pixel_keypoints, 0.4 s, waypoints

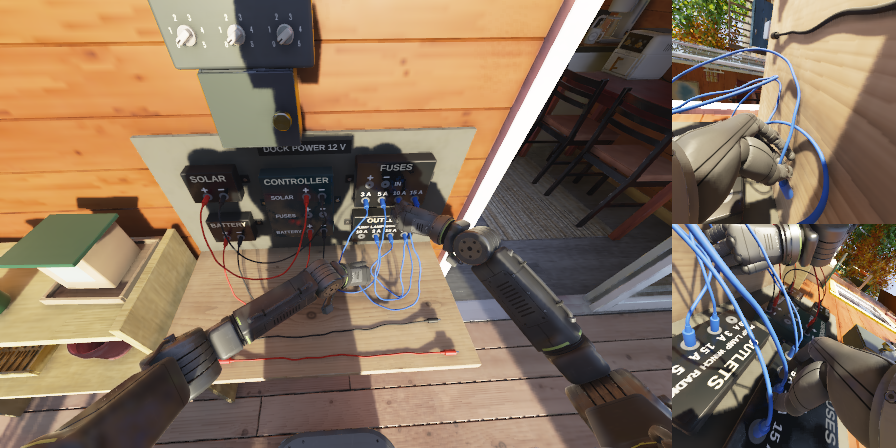R 169 -37 634, -5 -53 85, -100 4 -4, 12, tips 13 22 104, 12 57 105, 5 37 62, -9 34 56, -18 33 50. L 61 159 739, -3 14 99, -100 4 -4, 0, tips 5 -30 104, 17 -44 105, 3 -38 102, -9 -34 53, -18 -33 48. Base. Camera 654, 0 -70 -71

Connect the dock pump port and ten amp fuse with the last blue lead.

R580517500571477501557478500t500499500i500500500m500500500r500500500l500500500 L524583499512579499525578500t507513500i496483501m503503463r500500502l500500502 B500500500
